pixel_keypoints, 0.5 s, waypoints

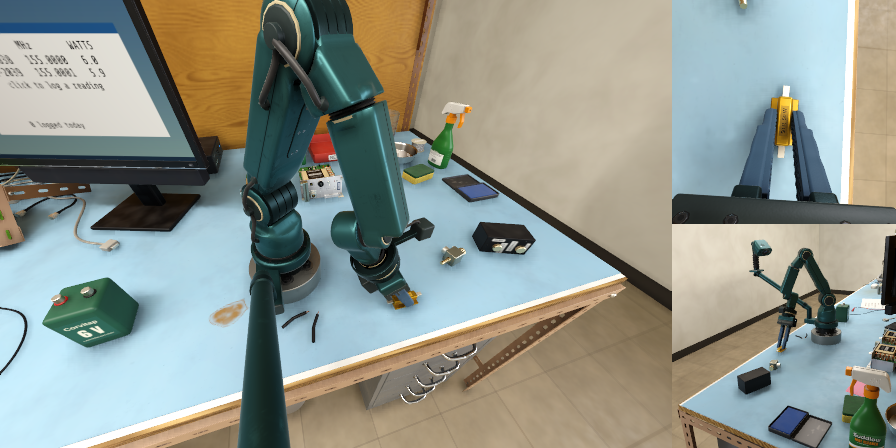R 133 139 435, 48 56 67, 27 64 -72, 15. Camera 414, 0 -75 -66

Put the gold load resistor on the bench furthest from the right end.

R544553455564589452568603475
